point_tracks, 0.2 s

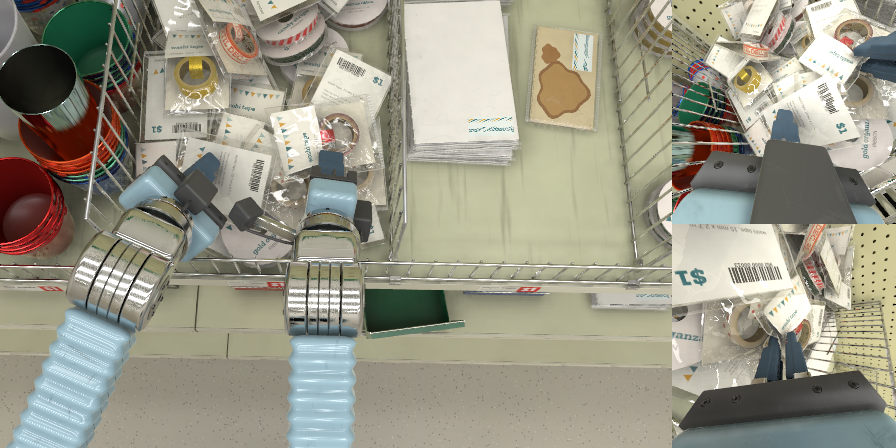R -8 -66 829, 1 -61 79, 15 -78 -60, 11. L -151 -64 806, 17 -51 84, 65 70 30, 0. Camera 1733, 0 -31 -95
0: (326.1, 229.4, 0.734)
1: (326.7, 177.6, 0.838)
2: (330.5, 155.5, 0.819)
10: (164.4, 220.3, 0.705)
11: (209.7, 173.2, 0.809)
12: (197.4, 160.6, 0.803)

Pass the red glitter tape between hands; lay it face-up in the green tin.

0: (326.0, 229.4, 0.734)
1: (326.7, 176.7, 0.838)
2: (330.1, 156.7, 0.821)
10: (164.5, 220.1, 0.705)
11: (209.7, 173.1, 0.809)
12: (197.5, 160.4, 0.803)
